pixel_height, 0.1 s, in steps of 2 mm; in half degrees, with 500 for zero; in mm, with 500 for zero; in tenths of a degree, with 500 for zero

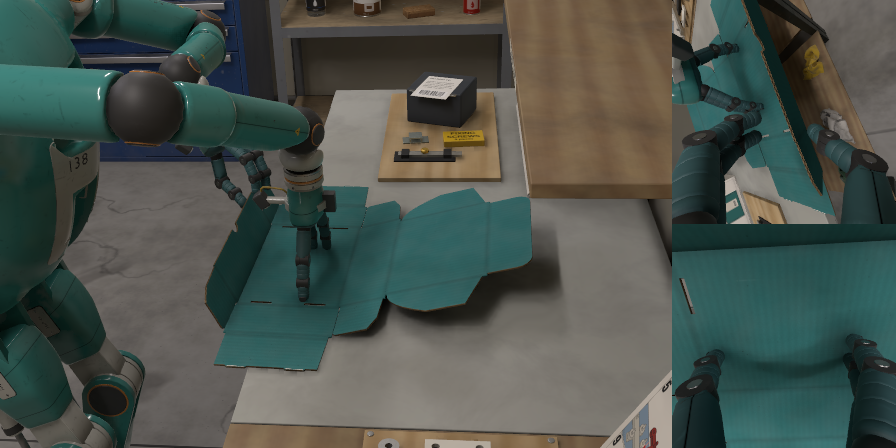R -84 786 1275, 1 100 0, 15 0 99, 126, tips 0 -76 145, 12 75 146, -12 75 146. L -189 724 1426, 48 75 -45, -57 66 49, 50, tips 0 35 146, 12 -33 147, -12 -32 147. Base. Camera 1602, -3 49 87, 100 6 0

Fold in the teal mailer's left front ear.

R310274399501499501493t500514505i500495502m500495502 L251188438498517504500t500499500i500500500m500500500 B500500500
